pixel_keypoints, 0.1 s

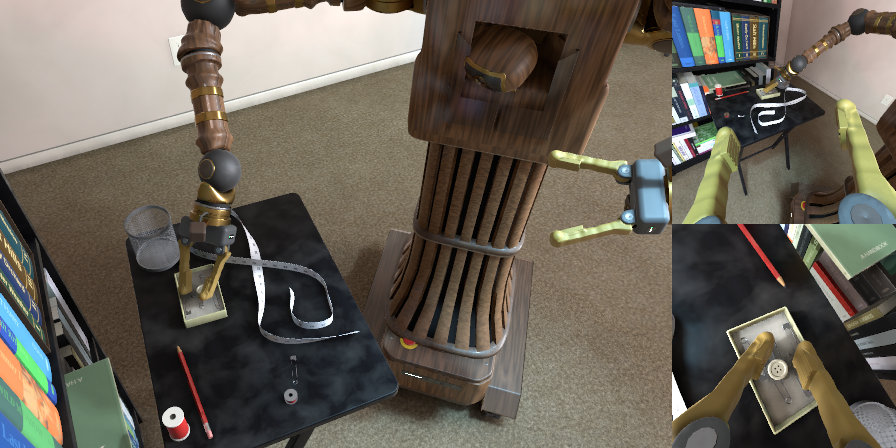R -243 112 958, -22 97 12, -94 -24 22, 23. L 295 -34 727, -95 0 32, 12 -93 36, 100. Camera 1020, 1 -69 -72

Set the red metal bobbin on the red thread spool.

R375492490
